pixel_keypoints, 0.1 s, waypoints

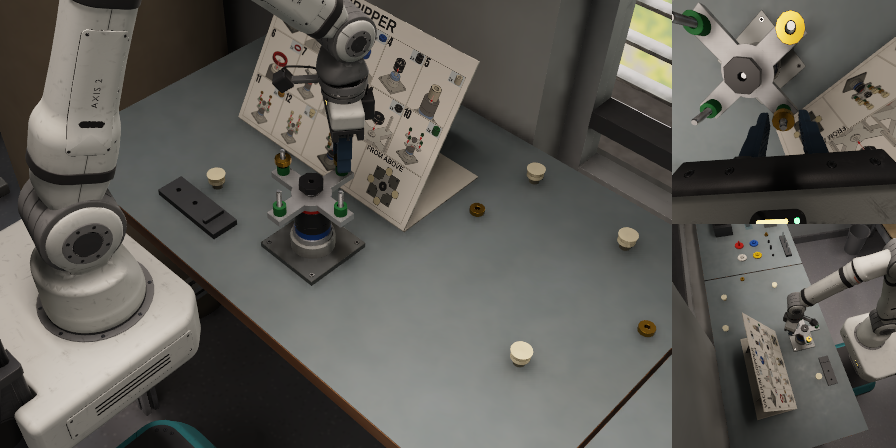R 9 -105 1390, -1 71 70, -14 -70 70, 33. Base. Camera 1068, 0 -70 -71

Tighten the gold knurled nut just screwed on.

R506302499507407505502386494 B500500500
